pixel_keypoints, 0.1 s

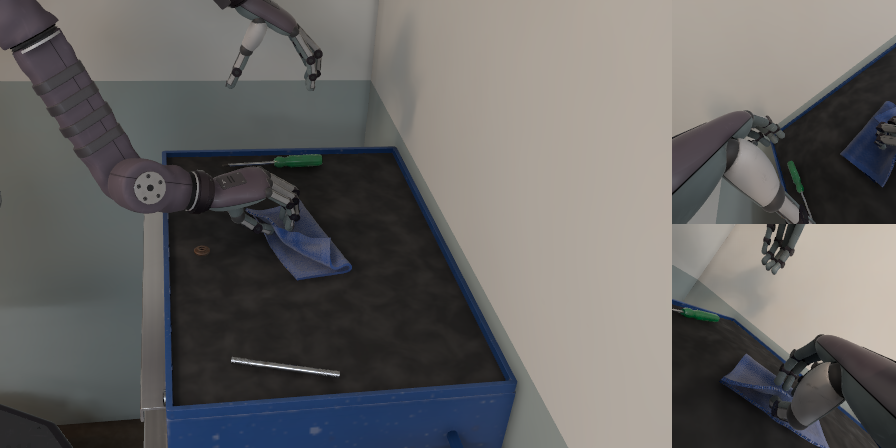R -100 -2 1348, 46 58 67, 78 -63 2, 16, tips 15 29 139, 21 59 140, 4 60 140, -13 57 136, -28 59 121. L -110 -239 1396, -8 84 54, -98 3 -19, 114, tips 15 24 137, 21 -109 141, 4 -109 141, -13 -110 136, -28 -111 118. Camera 763, 7 -84 -54

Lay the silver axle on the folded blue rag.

R399429500429509500448486500t500498500i500500500m500500500r500498500l500498500 L437184500395288500473287500
